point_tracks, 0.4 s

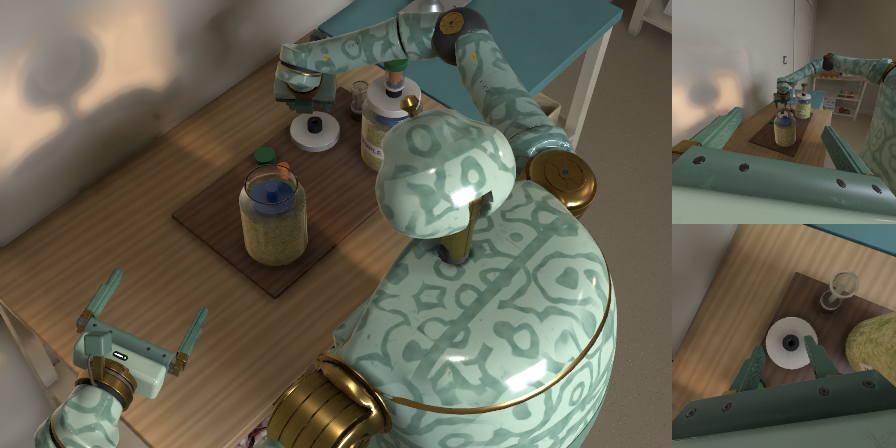R -52 -234 1747, 4 20 98, 100 6 -6, 56. L -230 97 1149, 31 -70 64, 92 40 0, 110. Base. Camera 1331, 0 -62 -79
0: (303.7, 82.1, 1.629)
1: (289.3, 102.5, 1.749)
2: (327.7, 104.7, 1.744)
10: (112.7, 373.5, 1.073)
11: (202.6, 318.4, 1.149)
12: (110.5, 277.8, 1.150)
base: (0.000, 0.000, 0.000)

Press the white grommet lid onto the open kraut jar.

0: (303.1, 86.0, 1.648)
1: (292.3, 104.5, 1.769)
2: (329.5, 110.0, 1.760)
10: (113.0, 373.6, 1.072)
11: (202.9, 318.6, 1.149)
12: (110.8, 277.8, 1.149)
